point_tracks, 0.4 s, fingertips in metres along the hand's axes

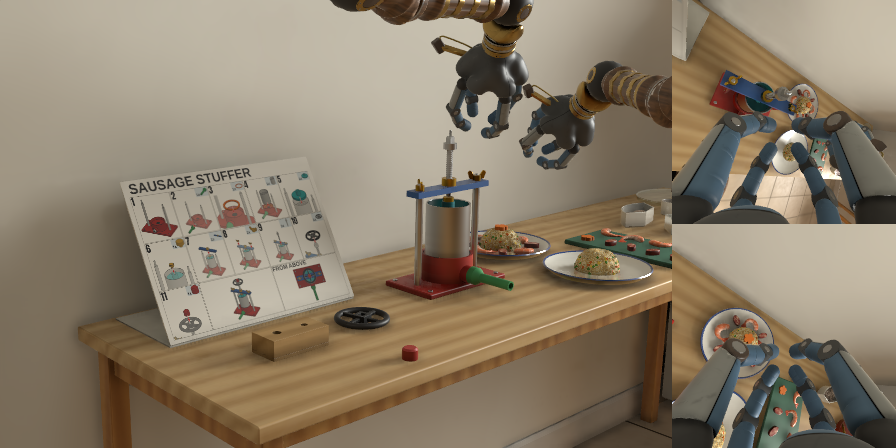R 453 -166 2146, -31 42 86, 90 -17 41, 28, tips 0 -24 179, 24 0 179, 0 24 179, -23 0 179. L 280 -202 1863, -6 64 77, -37 -73 58, 38, tips 0 29 179, 29 0 179, 0 -28 179, -28 0 179. Base. Camera 591, 0 -97 -24
0: (565.1, 121.8, 2.043)
1: (528.9, 150.5, 2.136)
2: (546.2, 147.4, 2.156)
3 thumb: (0.000, -0.024, 0.179)
4 index: (0.024, 0.000, 0.179)
5 middle: (0.000, 0.024, 0.179)
6 ring: (-0.023, 0.000, 0.179)
10: (490.7, 72.1, 1.771)
11: (472.5, 109.1, 1.880)
12: (486.0, 128.9, 1.847)
13 thumb: (0.000, 0.029, 0.179)
14 index: (0.029, 0.000, 0.179)
15 middle: (0.000, -0.028, 0.179)
16 ring: (-0.028, 0.000, 0.179)
base: (0.000, 0.000, 0.000)

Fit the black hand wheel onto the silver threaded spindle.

0: (565.1, 121.6, 2.043)
1: (529.0, 150.3, 2.136)
2: (546.2, 147.3, 2.155)
3 thumb: (0.000, -0.023, 0.179)
10: (487.0, 111.3, 1.728)
11: (460.2, 132.4, 1.843)
12: (478.3, 155.2, 1.828)
14 index: (0.028, 0.000, 0.179)
15 middle: (0.000, -0.029, 0.179)
16 ring: (-0.029, 0.000, 0.179)
